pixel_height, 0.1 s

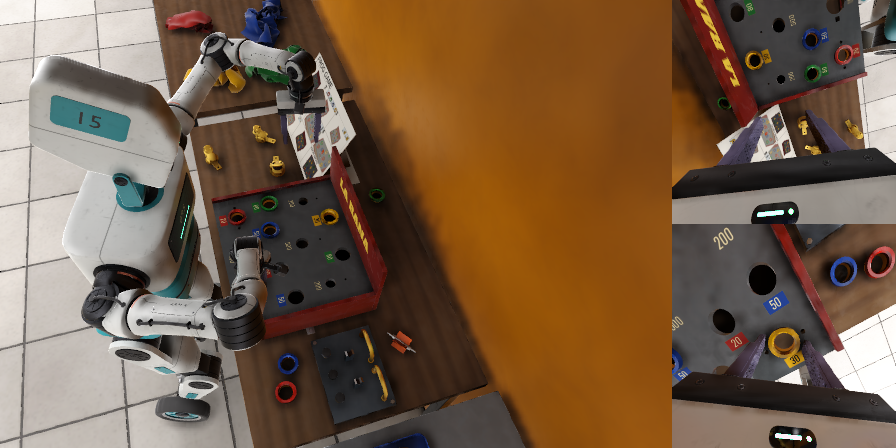R -151 1285 606, 0 100 0, -38 0 -92, 69. L -40 1071 1021, 0 100 0, -99 0 -13, 80. Base. Camera 1400, 5 83 56, 100 -6 0

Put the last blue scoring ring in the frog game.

R255293136501501499511 L300137329500500500500 B500500500
